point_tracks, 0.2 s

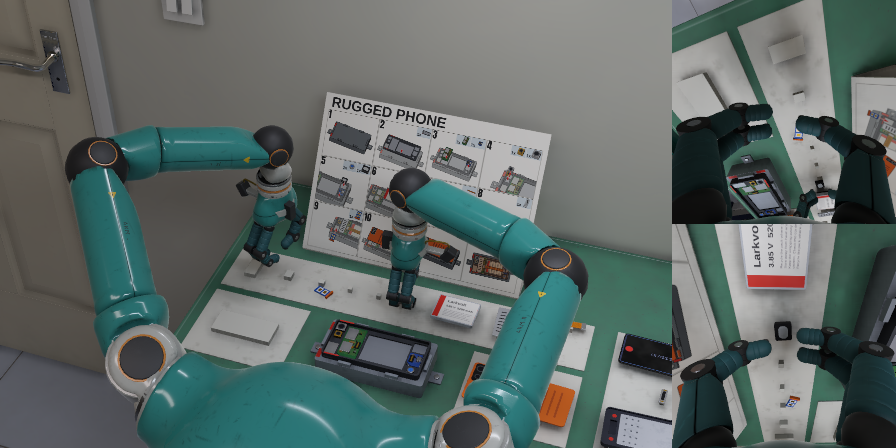R 126 124 1871, 1 77 64, -31 61 -73, 25, tips 0 -21 130, 12 20 131, -12 21 131. L -104 53 1895, 1 77 64, 64 -50 58, 23, tips 0 20 130, 12 -19 131, -12 -20 131. Base. Camera 1331, -2 -77 -64
0: (407.9, 241.7, 1.794)
1: (409.2, 284.7, 1.887)
2: (402.6, 301.3, 1.855)
3: (0.000, -0.021, 0.130)
4: (0.012, 0.020, 0.131)
5: (-0.012, 0.021, 0.131)
10: (274.1, 200.1, 1.818)
11: (285.2, 246.2, 1.907)
12: (269.2, 258.4, 1.882)
13: (0.000, 0.020, 0.130)
14: (0.012, -0.019, 0.131)
15: (-0.012, -0.020, 0.131)
base: (0.000, 0.000, 0.000)

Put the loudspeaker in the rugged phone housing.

0: (407.9, 242.8, 1.796)
1: (409.1, 285.6, 1.889)
2: (402.5, 302.3, 1.856)
3: (0.000, -0.022, 0.130)
10: (274.1, 200.1, 1.818)
11: (285.3, 246.2, 1.907)
12: (269.2, 258.5, 1.882)
15: (-0.012, -0.019, 0.131)
